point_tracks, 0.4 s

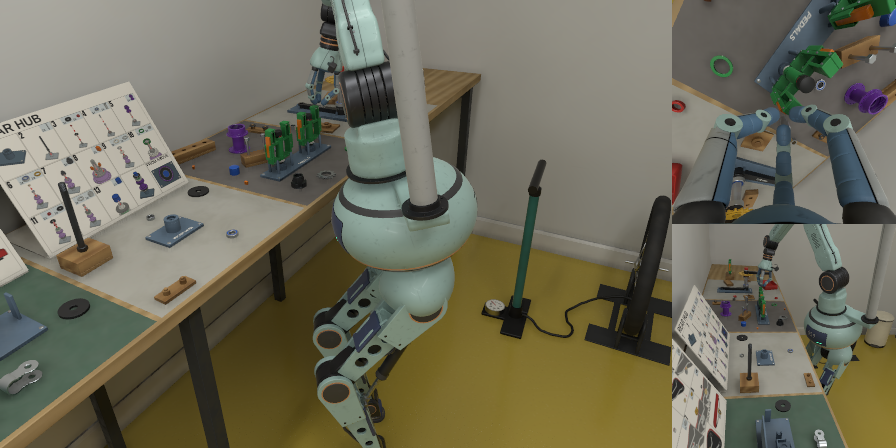R -49 -367 1589, -21 87 44, -92 -32 21, 14, tips 0 -15 146, 14 7 146, -13 7 146. Base. Camera 1428, -4 -86 -50
0: (326.3, 57.5, 1.536)
1: (323.6, 100.1, 1.585)
2: (312.9, 96.9, 1.593)
3: (0.000, -0.015, 0.146)
4: (0.014, 0.007, 0.146)
5: (-0.013, 0.007, 0.146)
base: (0.000, 0.000, 0.000)

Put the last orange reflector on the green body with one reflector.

0: (324.9, 34.9, 1.474)
1: (331.2, 81.2, 1.521)
2: (308.4, 76.3, 1.538)
3: (0.000, -0.033, 0.146)
4: (0.029, 0.016, 0.146)
5: (-0.029, 0.016, 0.146)
